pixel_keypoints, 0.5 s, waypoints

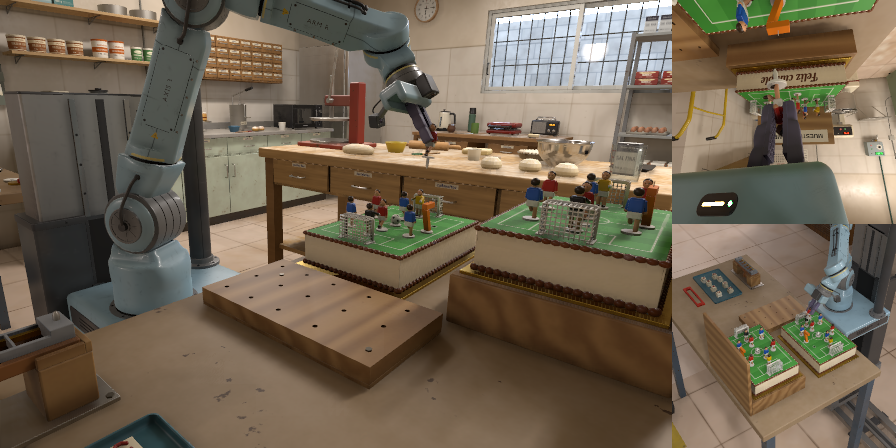R 160 -151 744, 37 92 -15, 60 -11 79, 9. Base. Camera 286, 1 -96 -27

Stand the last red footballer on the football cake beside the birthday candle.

R567360574593445584598443572 B500500500
